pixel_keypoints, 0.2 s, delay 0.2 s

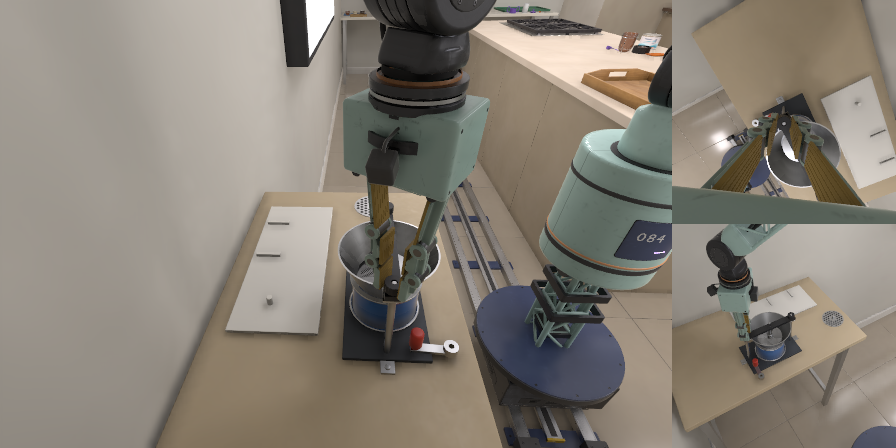R 82 71 467, 3 79 61, -79 -35 50, 25. Camera 527, -2 -80 -60

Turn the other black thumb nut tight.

R566471496576597482542561511
